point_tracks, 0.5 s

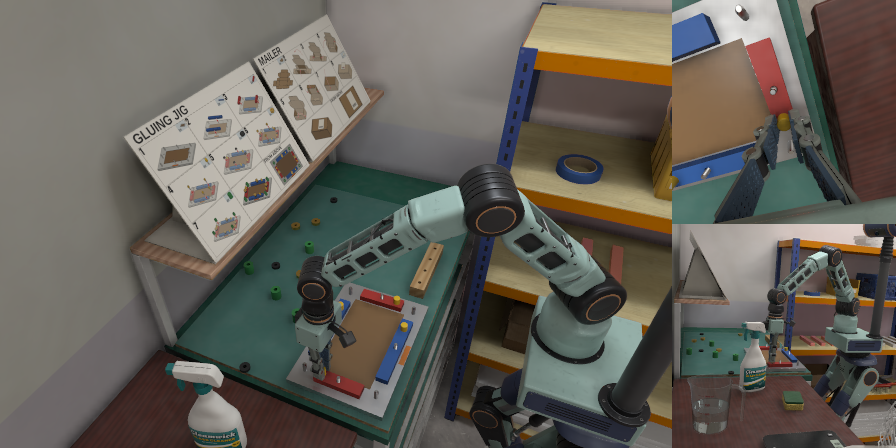R -32 325 1106, 2 79 62, -47 55 -69, 16. Base. Camera 1010, -3 -79 -62
0: (318.7, 331.9, 1.032)
1: (324.8, 360.2, 1.119)
2: (317.0, 372.3, 1.093)
base: (0.000, 0.000, 0.000)

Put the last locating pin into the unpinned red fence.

0: (318.6, 334.6, 1.038)
1: (327.5, 358.5, 1.133)
2: (314.4, 379.0, 1.090)
